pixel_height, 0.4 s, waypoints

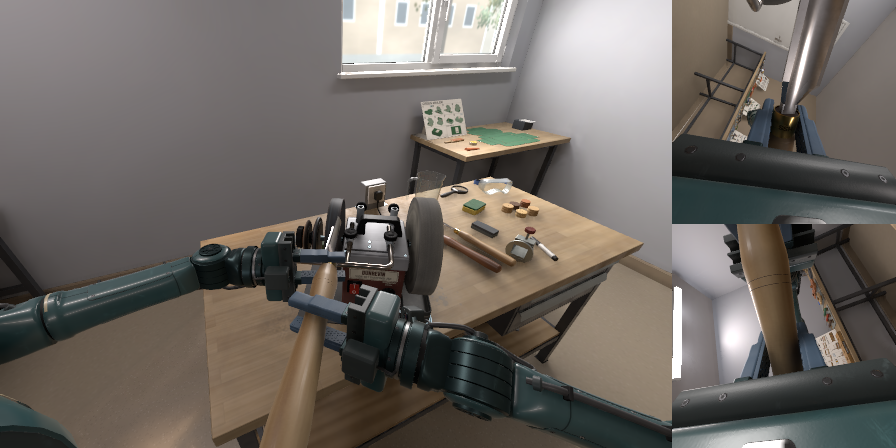R -46 293 244, -91 4 42, -2 99 -14, 31. L 4 313 357, 100 0 0, 0 -99 16, 26. Base. Head 16 32. Camera 637, 0 54 84, 100 0 0

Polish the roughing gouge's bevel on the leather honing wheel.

R300313343501500500470 L337265326498500500474 B500500500
